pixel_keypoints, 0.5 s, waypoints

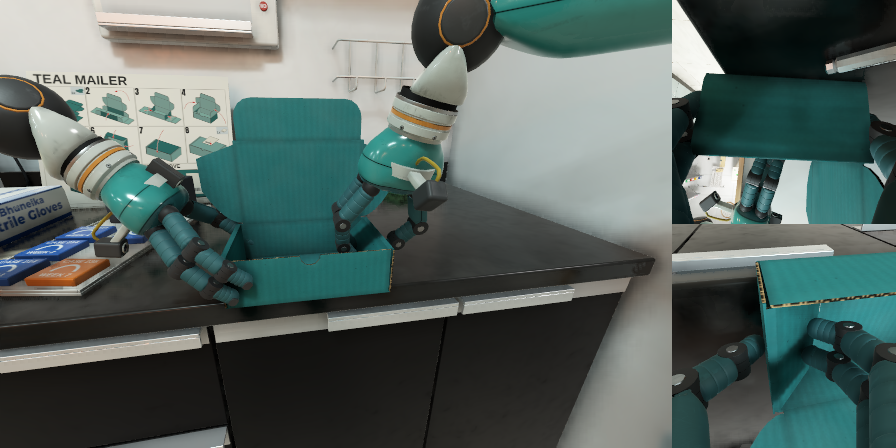R 43 29 344, -23 80 55, -96 -10 -27, 28, tips 0 -22 144, 12 25 146, -12 21 146. L -116 41 328, 74 59 34, -17 -33 93, 107, tips 0 62 146, 12 -62 147, -12 -62 147. Base. Head -3 20. Camera 183, 0 -94 -34

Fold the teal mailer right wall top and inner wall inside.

R562422481550545504522546518t500504500i500495500m500496500 L310457501412522483397584527t500473502i500521502m500525502
